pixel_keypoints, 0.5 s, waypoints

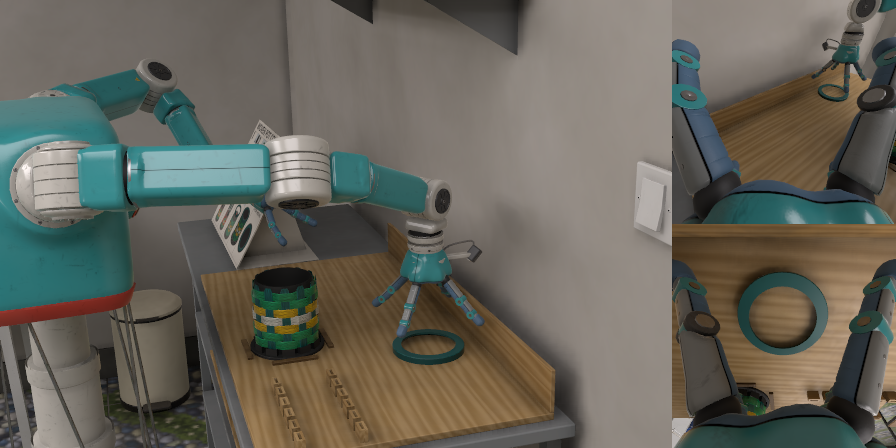R 155 161 1526, 4 95 29, -51 27 -82, 126, tips 0 -96 109, 96 0 109, 0 96 108, -97 0 108. L -61 -42 1814, 90 22 -38, -25 -46 -85, 126, tips 0 94 109, 92 0 111, 0 -94 110, -95 0 109. Base. Camera 1492, -4 -96 -29

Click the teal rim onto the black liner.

R590559506t500513508i509500491m500508491r493500492 L419449500t500499500i502500499m500500500r501500500 B500500500
